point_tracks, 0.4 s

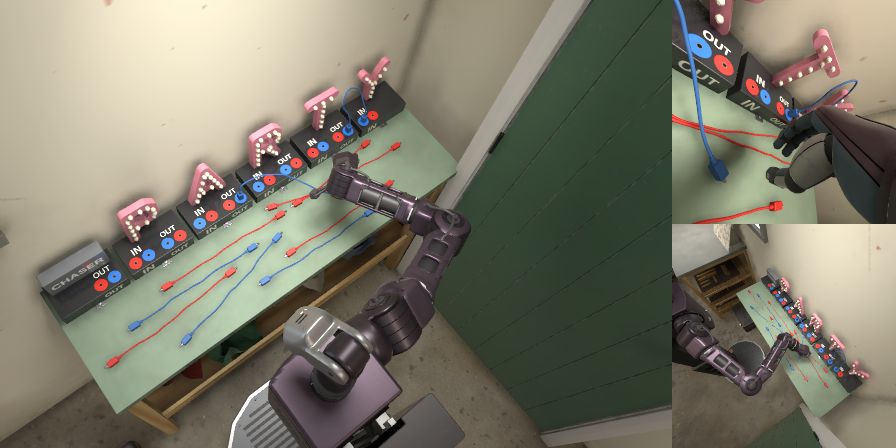R 26 -130 1540, 22 30 93, -15 -93 33, 21, tips 12 23 104, 20 56 105, 5 56 105, -8 34 56, -18 33 51. Base. Camera 2285, 11 -41 -90
0: (334.8, 155.2, 1.428)
1: (346.2, 180.6, 1.533)
2: (343.8, 166.6, 1.547)
3: (0.012, 0.023, 0.104)
4: (0.020, 0.056, 0.105)
5: (0.005, 0.056, 0.105)
6: (-0.008, 0.034, 0.056)
7: (-0.018, 0.033, 0.051)
base: (0.000, 0.000, 0.000)

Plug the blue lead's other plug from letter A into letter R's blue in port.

0: (335.5, 155.0, 1.430)
1: (346.8, 180.5, 1.534)
2: (344.4, 166.4, 1.548)
3: (0.013, 0.022, 0.104)
4: (0.020, 0.057, 0.105)
base: (0.000, 0.040, 0.002)
